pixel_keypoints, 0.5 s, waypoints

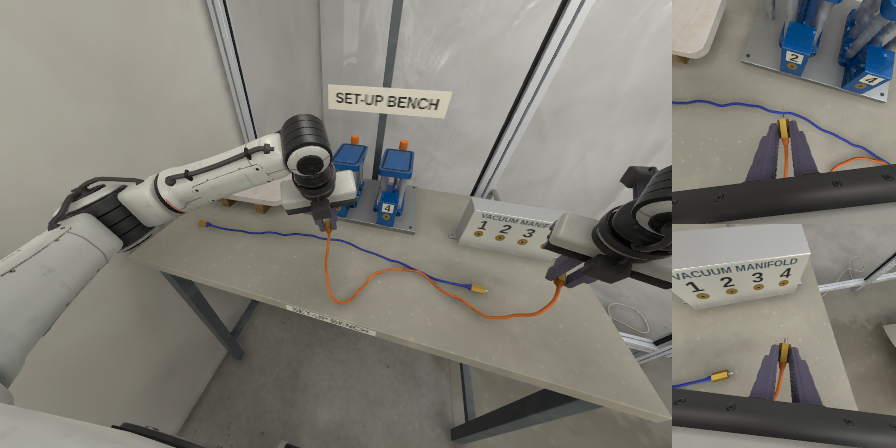R 432 101 428, 33 48 81, 77 36 -52, 17. L -20 1 534, 8 40 91, 99 -17 -1, 17. Camera 1273, 0 -75 -66

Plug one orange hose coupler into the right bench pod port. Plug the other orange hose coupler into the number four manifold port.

R769528640717555609728558642 L534466582544501552536501562
